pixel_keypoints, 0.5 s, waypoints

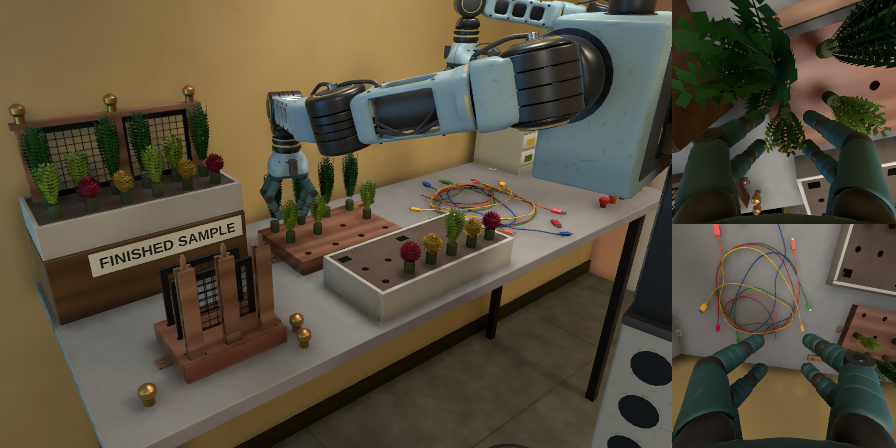R 309 -312 1292, 0 91 41, -69 30 -66, 39, tips 19 -28 131, 19 27 131, -19 27 131, -19 -27 131. L -102 -32 1133, 0 91 41, 93 -15 33, 39, tips 19 27 131, 19 -28 131, -19 -28 131, -19 27 131. Base. Camera 552, 0 -91 -41

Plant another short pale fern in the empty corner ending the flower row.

R627236500629309502615314498t500500500i500500500m500500500r500500500 L451398501464474499443478503t500493500i500508500m500506500r500492500 B500500500
